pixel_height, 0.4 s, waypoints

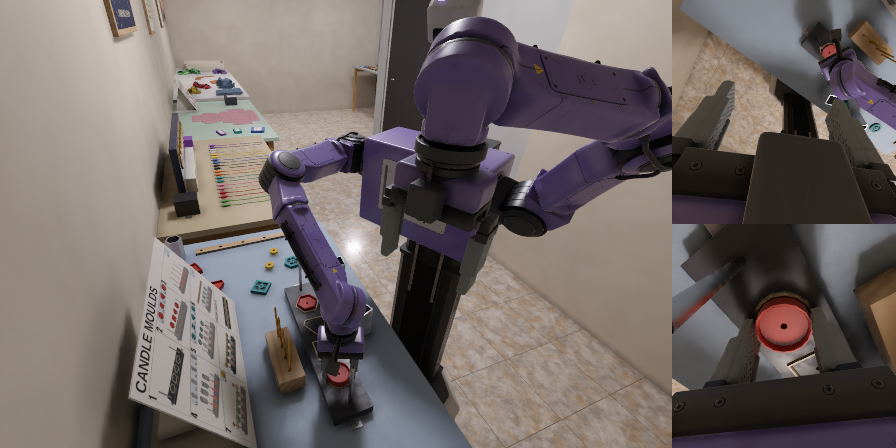R 26 676 468, 0 100 0, -100 0 1, 52. L 118 249 325, 0 100 0, -75 0 66, 94. Base. Camera 718, 1 52 85, 100 -3 0

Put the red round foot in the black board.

R338371038500497500494 L425260469 B500500500
